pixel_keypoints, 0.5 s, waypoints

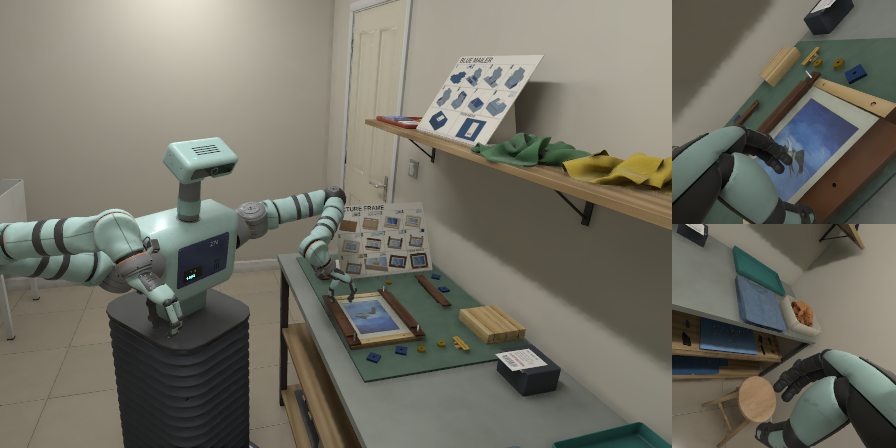R -329 198 853, -5 94 33, 85 21 -48, 33, tips 13 17 105, 20 62 105, 6 62 105. L 18 244 1449, -5 94 33, -95 5 -30, 44, tips 12 -11 105, 20 -67 105, 6 -68 105. Base. Camera 1635, 5 -94 -33

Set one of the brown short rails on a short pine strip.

R323568500320647499337658501t500500499m500500500 L507560500t500500500i500500500m500500500 B502495541
